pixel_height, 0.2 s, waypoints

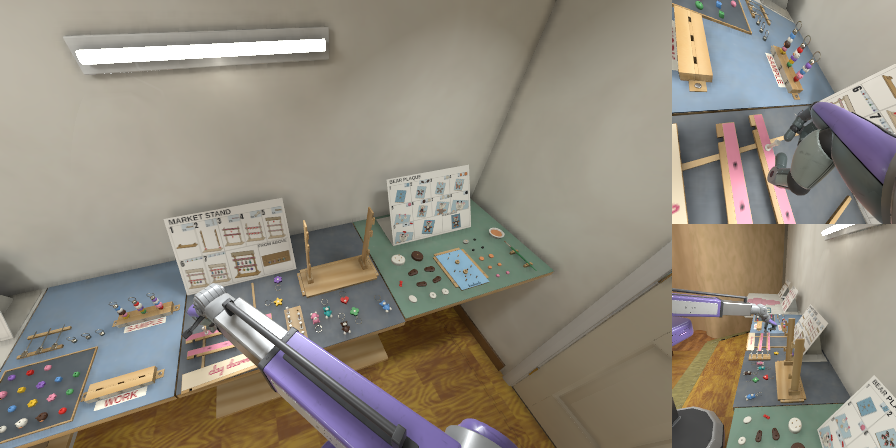R -421 825 409, 6 100 -7, -86 9 51, 5, tips 17 29 104, 18 64 105, 7 34 79, -8 30 73, -18 31 64. Base. Camera 877, 0 67 74, 100 0 0

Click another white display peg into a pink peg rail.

R231313083502480499499t500502500i501501500m500501507r500501504l500501503 B500500500
